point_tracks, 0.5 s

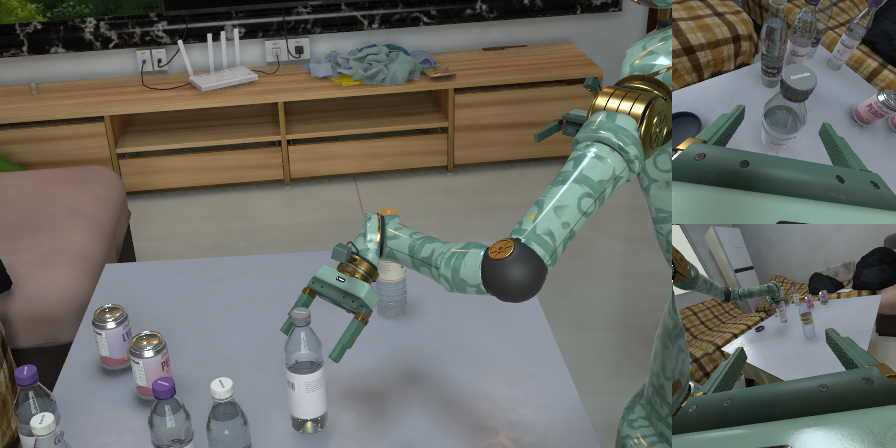R 478 -173 1846, -74 40 -54, -66 -26 71, 110. L -39 189 1422, -54 81 -23, -70 -28 65, 104. Camera 991, -5 -89 -46
0: (595.3, 121.4, 1.911)
1: (588.7, 146.6, 1.800)
2: (536.8, 135.0, 1.892)
10: (350.8, 278.6, 1.451)
11: (285.5, 325.9, 1.463)
12: (338.1, 354.1, 1.382)

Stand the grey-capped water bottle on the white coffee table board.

0: (595.3, 121.4, 1.911)
1: (588.8, 146.6, 1.800)
2: (536.9, 134.9, 1.892)
10: (340.6, 305.2, 1.451)
11: (279.3, 354.0, 1.456)
12: (321.9, 379.0, 1.390)
